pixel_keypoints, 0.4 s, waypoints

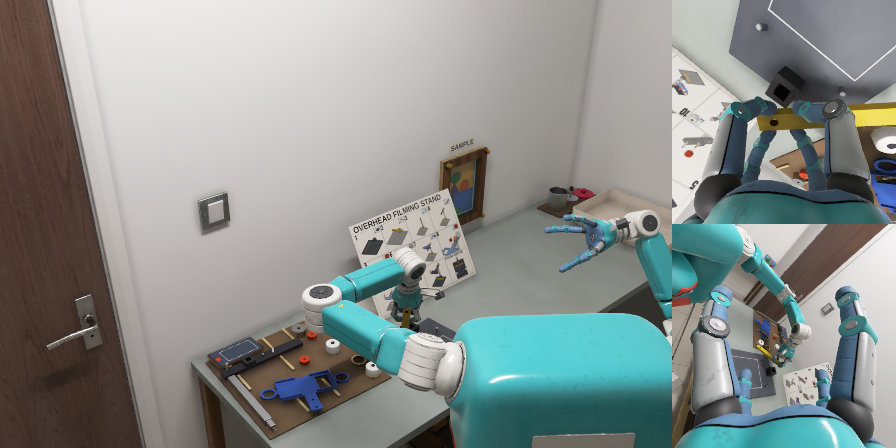R 556 48 1683, -95 22 -22, -30 -45 84, 126, tips 0 -73 123, 72 0 123, 0 72 123, -72 0 123. L 198 255 1952, 4 70 71, 53 59 -61, 30, tips 0 22 122, 20 0 122, 0 -22 122, -19 0 123. Base. Camera 1253, -3 -88 -47

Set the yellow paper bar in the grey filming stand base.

R769512500745550500710508500 L590586524592641515589628514t500470480i458499463m500543461r542499461 B500500500
